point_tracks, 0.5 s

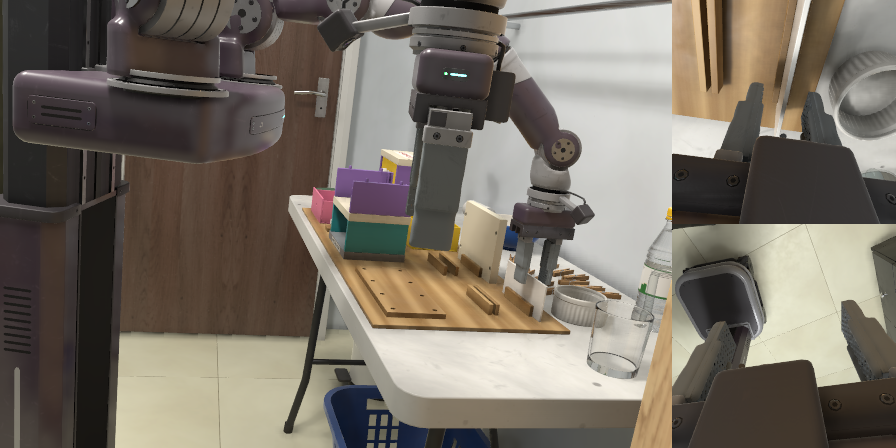R 71 -6 507, -12 97 23, -8 22 -97, 94. L 342 89 1133, -11 97 23, 98 6 20, 36. Base. Camera 1124, 11 -97 -23
0: (450.8, 56.2, 0.479)
1: (422.7, 200.6, 0.562)
2: (431.4, 232.2, 0.451)
10: (544.8, 207.3, 1.105)
11: (546.6, 275.3, 1.138)
12: (517.2, 273.8, 1.127)
base: (0.000, 0.000, 0.000)

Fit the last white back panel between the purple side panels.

0: (451.0, 56.2, 0.479)
1: (423.0, 200.7, 0.562)
2: (431.8, 232.0, 0.452)
10: (541.8, 218.8, 1.111)
11: (544.0, 286.1, 1.145)
12: (514.8, 284.8, 1.134)
